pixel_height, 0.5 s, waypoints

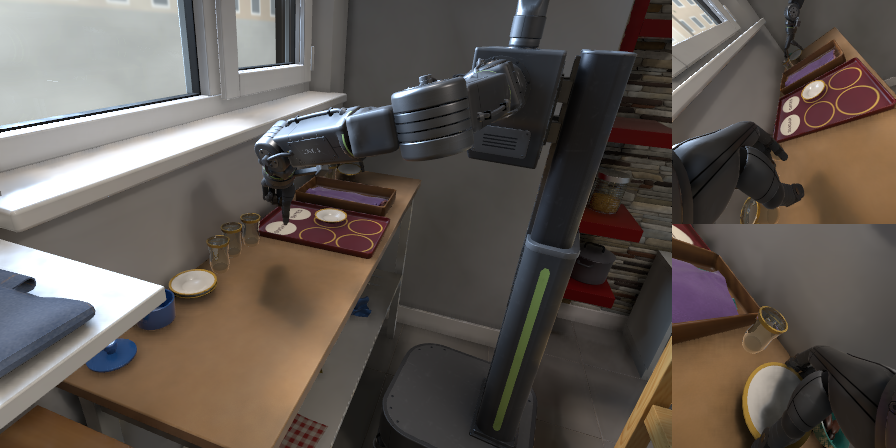R 74 470 1484, 0 100 1, -100 0 8, 81, tips 12 -12 102, 18 91 104, 3 89 105, -10 88 102, -23 85 87. L -92 363 801, 0 100 0, 18 0 -98, 21, tips 13 -16 105, 13 -63 106, 5 -37 63, -8 -34 55, -18 -33 50. Base. Camera 514, 2 43 90, 100 -5 0

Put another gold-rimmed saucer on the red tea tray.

R360167076500491499494t500509502i499494502m501500500r501497501l500500500 L284214151500500500501t500500500i500500500m500500499l500500500 B500500500
